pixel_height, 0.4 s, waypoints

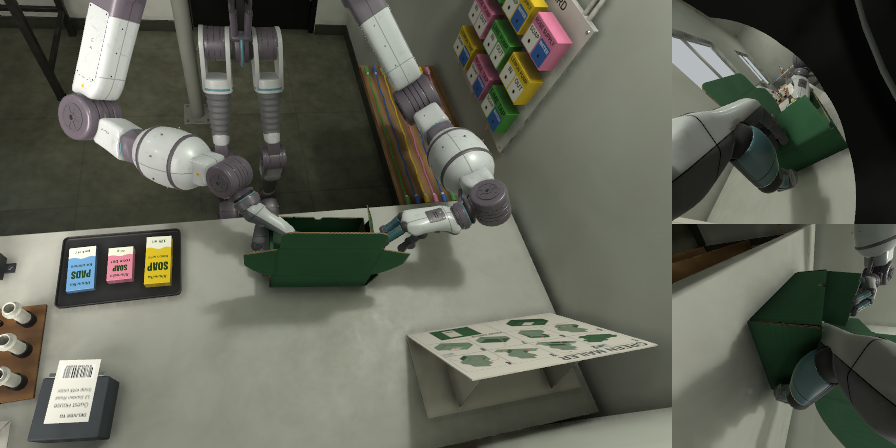R 1 974 421, 2 59 -81, 100 4 4, 19, tips 21 38 153, 30 77 155, 6 78 154. L 289 895 472, -35 92 -19, 91 38 19, 50, tips 22 -22 154, 29 -92 155, 6 -93 155. Base. Camera 1005, 14 86 50, 99 -16 0

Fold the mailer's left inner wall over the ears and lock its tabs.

R272269027497500500499t500500500i500500500m500500500 L372249104480516501500t500500500i501499500m500500500 B500500500
